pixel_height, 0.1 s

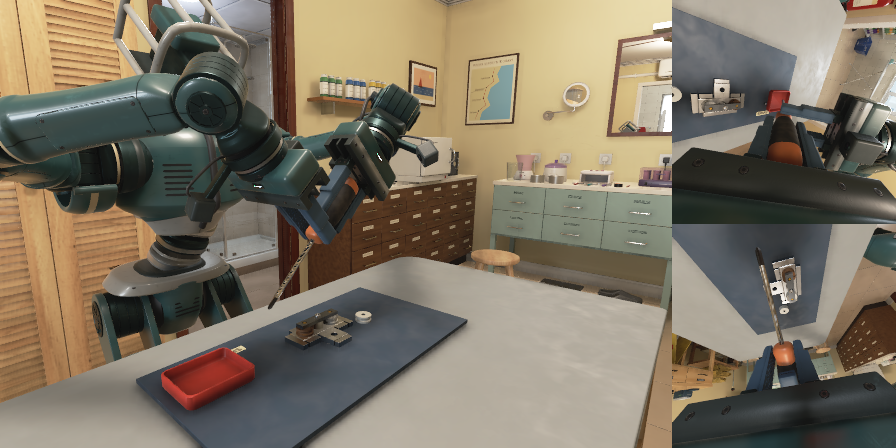R -26 107 500, 44 75 49, -74 -1 67, 26. L -10 89 517, -48 69 -54, -47 -73 -50, 29. Base. Camera 279, 0 19 98, 100 0 0

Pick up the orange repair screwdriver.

R315229173500500500474 L328214190500500500471 B500500500
